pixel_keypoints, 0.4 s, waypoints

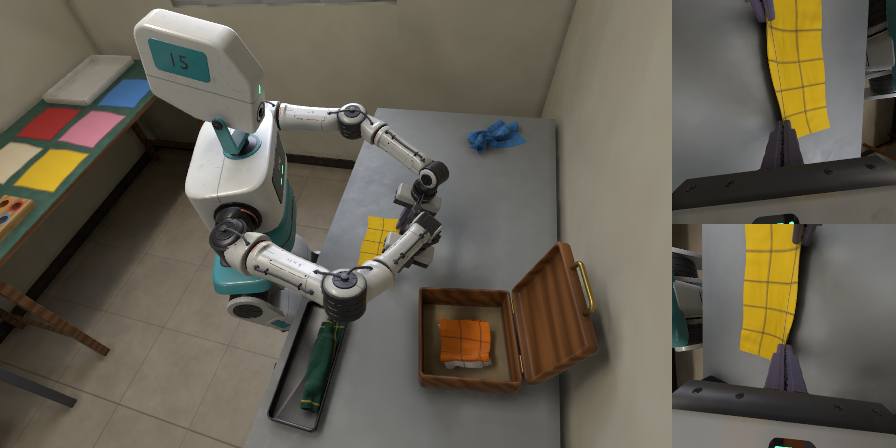R 163 144 1183, -22 53 82, 94 34 3, 2. L 209 5 1285, -22 53 82, -94 -34 -3, 2. Base. Camera 1052, -15 -62 -77

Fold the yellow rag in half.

R568543500548568500559574500 L577469499559498499568503500 B500500500
